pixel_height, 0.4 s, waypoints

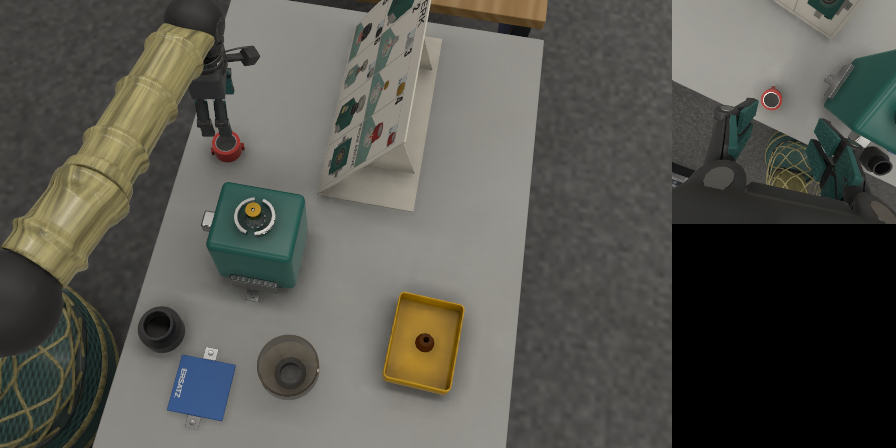R -203 1067 667, 0 100 0, 1 0 -100, 74. Camera 1275, 0 92 39, 100 0 0

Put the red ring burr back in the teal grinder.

R222132069500448499500
